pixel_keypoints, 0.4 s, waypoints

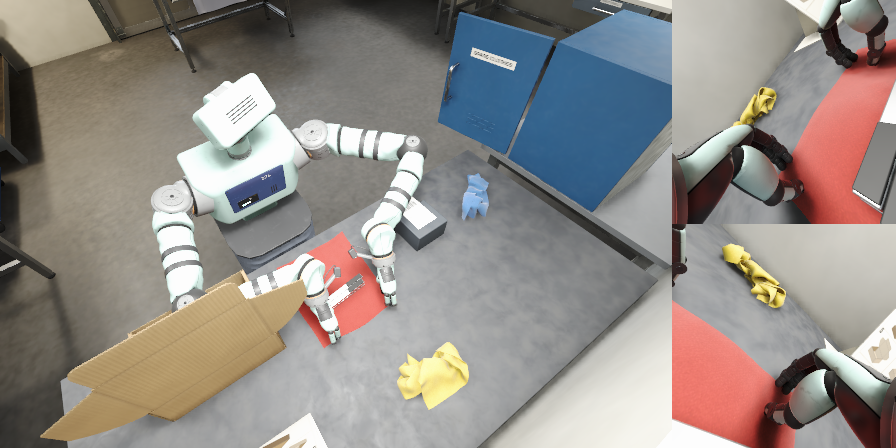R -10 295 925, 8 63 77, 36 71 -61, 21, tips 13 23 104, 18 57 105, 4 56 105. L 144 212 974, 8 63 77, -29 -72 63, 22, tips 13 -22 104, 18 -57 105, 4 -56 105. Base. Camera 925, -7 -60 -79

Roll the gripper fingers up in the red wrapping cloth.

R491630502493649499497665504t500501500i500498500m500500500 L550575502545600499550614505t501498500i500502500m500501500 B500500500
